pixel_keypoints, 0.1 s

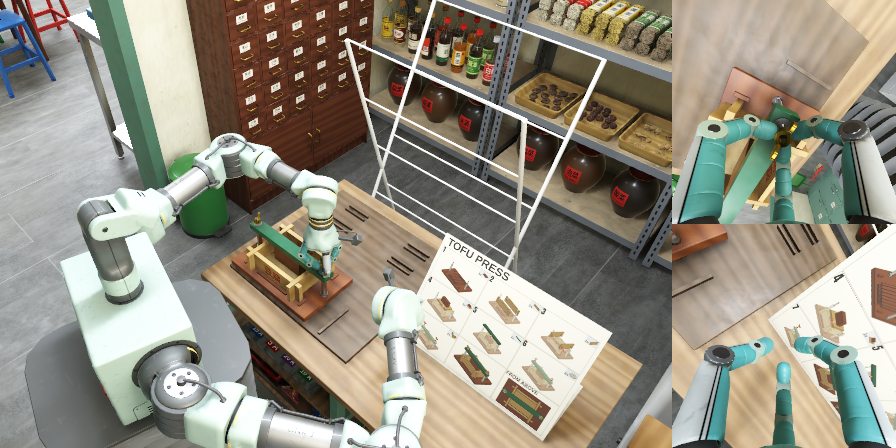R 164 219 1330, 21 23 95, 95 18 -25, 29, tips 0 -22 146, 19 11 147, -19 11 147. L -35 117 1474, 1 79 61, 27 59 -76, 14, tips 0 15 132, 14 -9 132, -11 -7 133. Base. Camera 1243, 1 -72 -69

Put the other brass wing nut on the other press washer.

R564632500560635499577641501i500500499m500500500 L484511500485569504484562497t500498499i496501498m501501499 B500500500
